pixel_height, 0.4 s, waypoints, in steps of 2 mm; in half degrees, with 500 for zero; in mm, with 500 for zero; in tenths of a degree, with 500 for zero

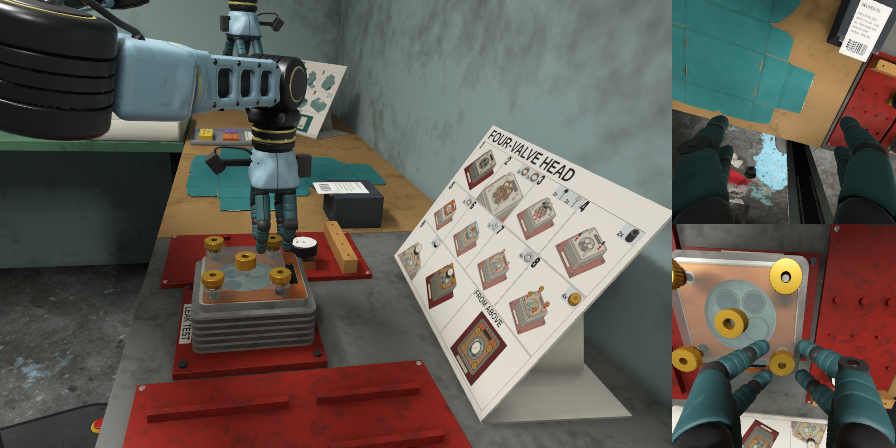R -75 296 648, 0 100 0, -26 0 96, 28, tips 19 -23 131, 19 21 131, -19 20 131, -19 -21 131. L -198 123 1111, 0 100 0, 48 0 -88, 112, tips 19 66 131, 19 -66 131, -19 -66 131, -19 66 131. Base. Camera 1213, 3 38 92, 100 -7 0

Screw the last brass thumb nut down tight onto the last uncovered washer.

R276233459500411500502t500499500i500502500m500503500r500499500 L243076545500500500500 B500500500
